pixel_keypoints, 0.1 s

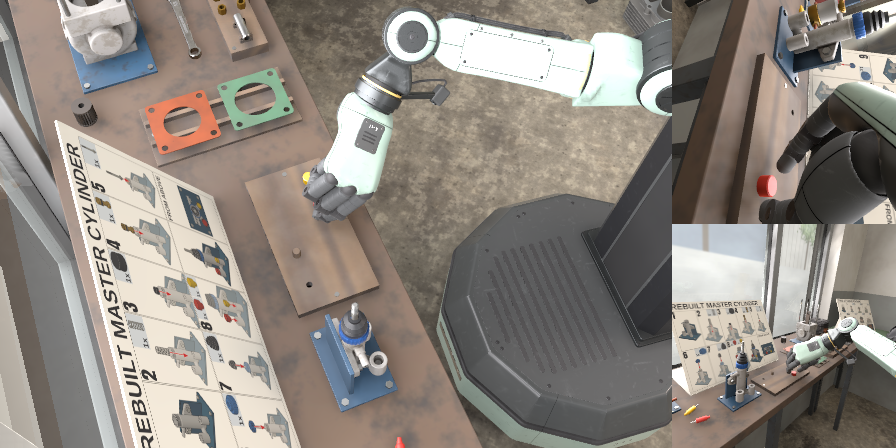R -20 -39 1107, -55 41 73, -5 85 -52, 16, tips 19 31 148, 20 81 150, 8 52 89, -13 49 80. Camera 985, -1 -49 -87

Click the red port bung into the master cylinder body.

R533404506486449504485475507t500504500i500498499m500500500r500500500
